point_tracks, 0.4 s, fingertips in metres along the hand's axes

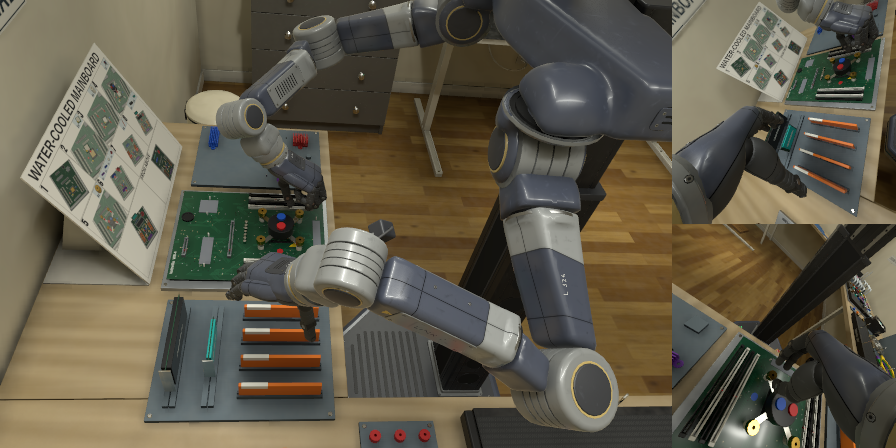R -74 -46 1085, -10 69 72, 99 4 10, 21, tips 15 29 125, 24 64 126, 6 64 125, -10 40 66, -22 39 60. L -80 122 755, -10 69 72, 75 53 -40, 96, tips 15 12 123, 21 -106 124, 4 -106 125, -13 -107 122, -28 -104 102. Base. Camera 825, 10 -69 -72
0: (302.5, 155.3, 0.999)
1: (289.3, 200.2, 1.082)
2: (308.9, 201.2, 1.087)
3 thumb: (0.015, 0.029, 0.125)
4 index: (0.024, 0.064, 0.126)
5 middle: (0.006, 0.064, 0.125)
6 ring: (-0.010, 0.040, 0.066)
7 little: (-0.022, 0.039, 0.060)
10: (282.0, 253.6, 0.669)
11: (308.6, 332.2, 0.731)
12: (252.0, 284.3, 0.778)
13 thumb: (0.015, 0.012, 0.123)
14 index: (0.021, -0.106, 0.124)
15 middle: (0.004, -0.106, 0.125)
16 ring: (-0.013, -0.107, 0.122)
17 little: (-0.028, -0.104, 0.102)
base: (0.000, 0.000, 0.000)

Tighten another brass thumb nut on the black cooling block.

0: (302.0, 166.2, 1.018)
1: (289.0, 209.5, 1.102)
2: (308.3, 210.3, 1.106)
3 thumb: (0.016, 0.028, 0.125)
7 little: (-0.022, 0.040, 0.059)
10: (281.7, 253.4, 0.669)
11: (308.5, 332.1, 0.732)
12: (251.8, 284.3, 0.778)
